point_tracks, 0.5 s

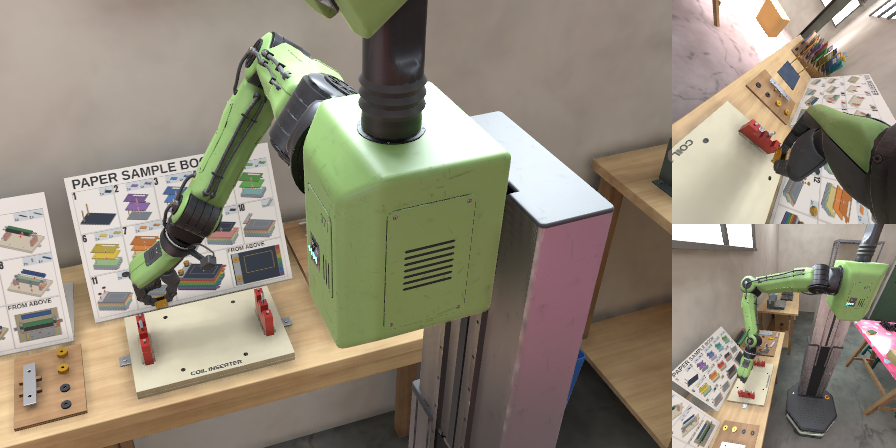R -330 140 1404, 1 62 78, -95 25 -18, 4, tips 15 34 124, 16 61 125, 6 45 63, -10 42 56. Base. Camera 1052, -1 -81 -58
0: (146.0, 260.6, 1.310)
1: (165.9, 295.9, 1.406)
2: (153.2, 299.3, 1.402)
3: (0.015, 0.034, 0.124)
4: (0.016, 0.061, 0.125)
5: (0.006, 0.045, 0.063)
6: (-0.010, 0.042, 0.056)
base: (0.000, 0.000, 0.000)

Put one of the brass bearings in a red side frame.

0: (146.1, 260.6, 1.310)
1: (164.9, 296.2, 1.406)
2: (154.3, 299.0, 1.402)
3: (0.016, 0.046, 0.120)
4: (0.018, 0.049, 0.121)
base: (0.043, 0.000, 0.000)
